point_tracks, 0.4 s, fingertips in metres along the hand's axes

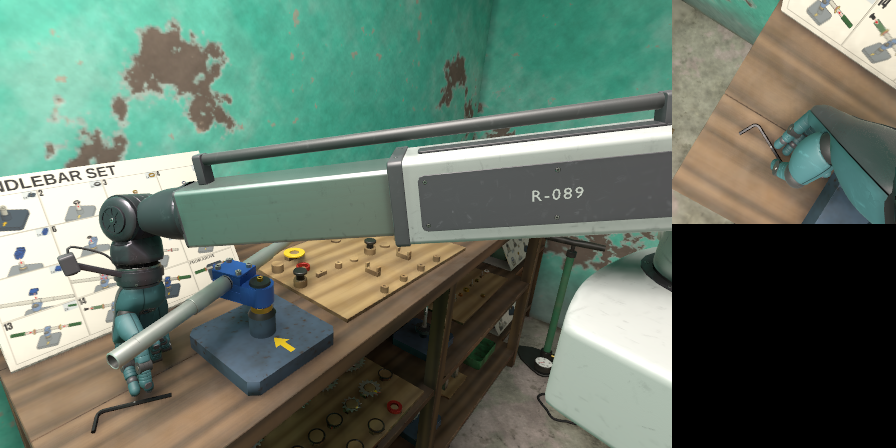R -270 220 552, 42 83 -37, -50 55 66, 13, tips 15 33 123, 24 62 123, 6 61 123, -8 31 75, -18 32 66. Base. Camera 433, 2 -93 -36
0: (123.0, 302.5, 0.597)
1: (143.8, 376.6, 0.541)
2: (139.5, 383.5, 0.563)
3 thumb: (0.015, 0.033, 0.123)
4 index: (0.024, 0.062, 0.123)
5 middle: (0.006, 0.061, 0.123)
6 ring: (-0.008, 0.031, 0.075)
7 little: (-0.018, 0.032, 0.066)
base: (0.000, 0.000, 0.000)

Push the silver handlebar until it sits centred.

0: (121.1, 295.3, 0.605)
1: (141.4, 367.5, 0.549)
2: (137.3, 374.6, 0.571)
5 middle: (0.006, 0.062, 0.123)
6 ring: (-0.008, 0.032, 0.078)
7 little: (-0.018, 0.033, 0.071)
